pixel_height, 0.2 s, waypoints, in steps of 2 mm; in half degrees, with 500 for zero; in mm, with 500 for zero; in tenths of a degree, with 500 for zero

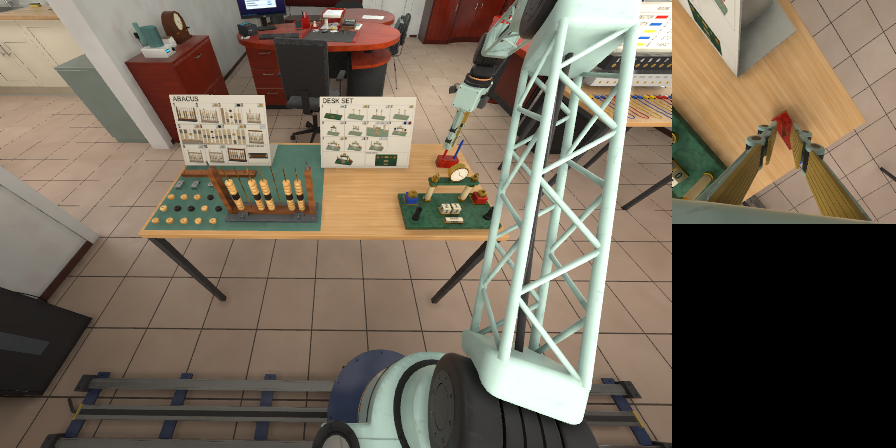R 515 565 913, -1 100 0, 70 1 71, 27. Base. Camera 1447, 0 79 62, 100 0 0

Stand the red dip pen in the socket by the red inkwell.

R449142440500500500500 B500500500
